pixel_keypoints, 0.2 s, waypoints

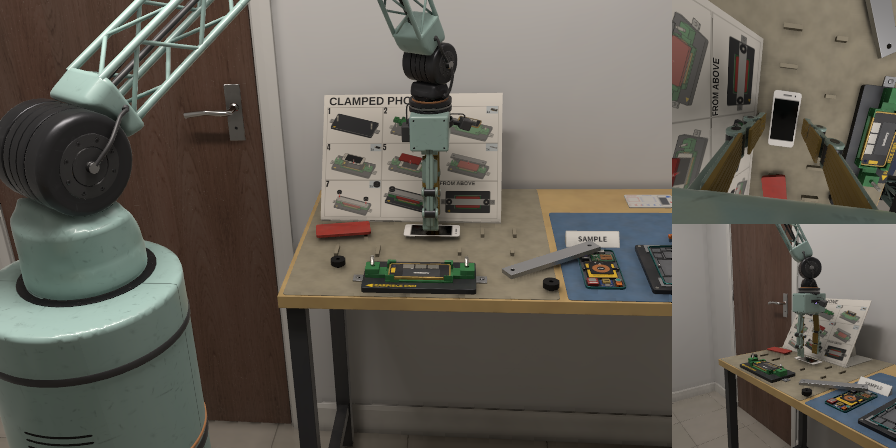R 213 -27 1790, 6 90 42, -16 43 -89, 72. Base. Camera 801, -6 -90 -42

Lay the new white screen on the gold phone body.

R593416504 B500500500
